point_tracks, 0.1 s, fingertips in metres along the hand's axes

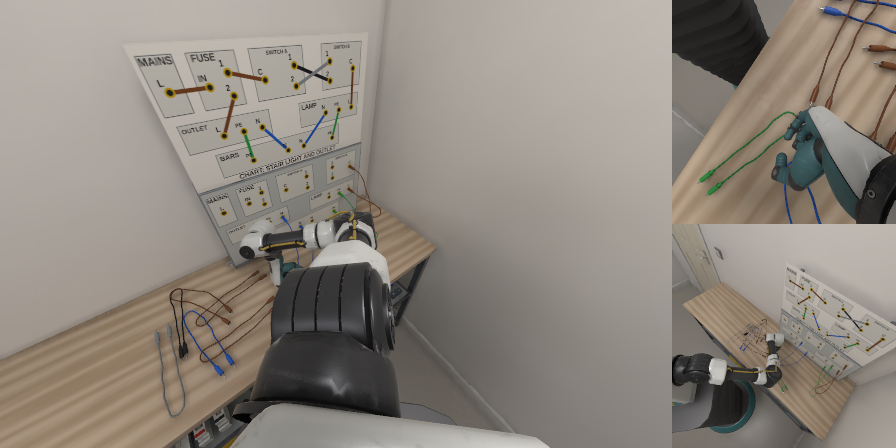R -126 200 790, 74 37 56, -45 89 0, 12, tips 17 28 106, 17 66 108, 7 44 74, -10 40 66, -22 39 60. Base. Head -84 43. Camera 750, 0 -73 -68
0: (268.6, 271.1, 0.723)
1: (301.4, 275.6, 0.790)
2: (297.4, 283.7, 0.790)
3 thumb: (0.017, 0.028, 0.106)
4 index: (0.017, 0.066, 0.108)
5 middle: (0.007, 0.044, 0.074)
6 ring: (-0.010, 0.040, 0.066)
7 little: (-0.022, 0.039, 0.060)
base: (0.000, 0.000, 0.000)
head: (-1.467, 0.748)

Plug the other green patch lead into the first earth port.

0: (283.2, 270.0, 0.731)
1: (312.8, 273.6, 0.808)
2: (310.0, 282.3, 0.801)
5 middle: (0.007, 0.043, 0.073)
7 little: (-0.021, 0.039, 0.059)
head: (-1.465, 0.748)
